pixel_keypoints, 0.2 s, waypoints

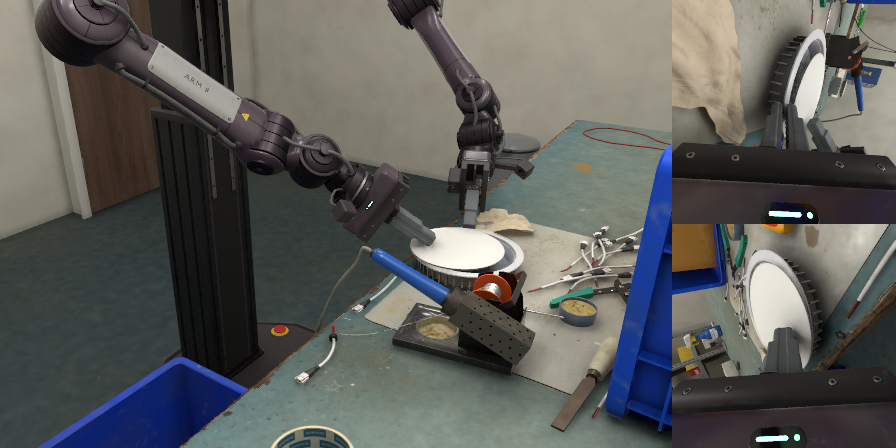R 139 19 963, 82 54 18, -56 73 38, 0. L 224 0 1045, -21 78 -59, -11 -62 -77, 4. Camera 471, -1 -91 -41

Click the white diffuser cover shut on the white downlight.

R533457500598514500590528500 L637421499632494502631505498
